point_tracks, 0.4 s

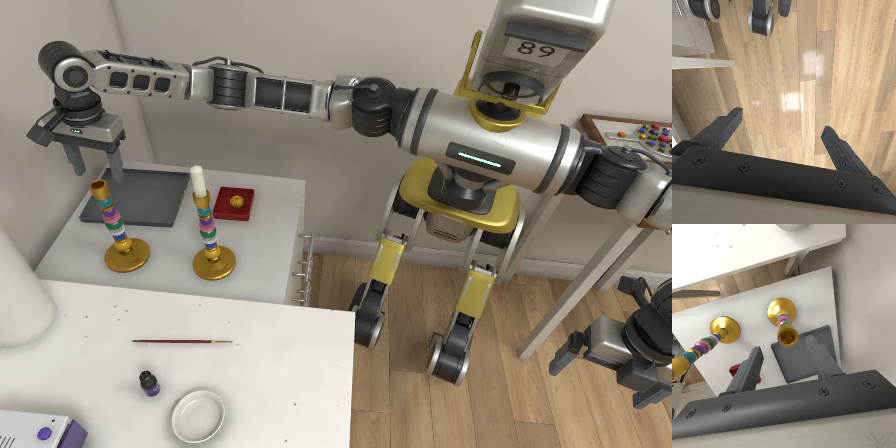R -445 -99 820, -15 68 72, -98 -18 -4, 60. L 388 235 648, -8 68 73, 92 33 -21, 110. Base. Camera 819, 8 -68 -73
0: (81.1, 115.5, 0.734)
1: (119.3, 174.3, 0.821)
2: (76.3, 166.4, 0.818)
10: (645.0, 343.1, 0.560)
11: (643.1, 399.9, 0.634)
12: (551.6, 364.3, 0.661)
base: (0.000, 0.000, 0.000)

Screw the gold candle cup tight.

0: (127.6, 102.0, 0.736)
1: (144.2, 165.0, 0.819)
2: (100.3, 149.2, 0.804)
10: (645.0, 342.8, 0.560)
11: (643.1, 399.7, 0.635)
12: (551.6, 364.0, 0.661)
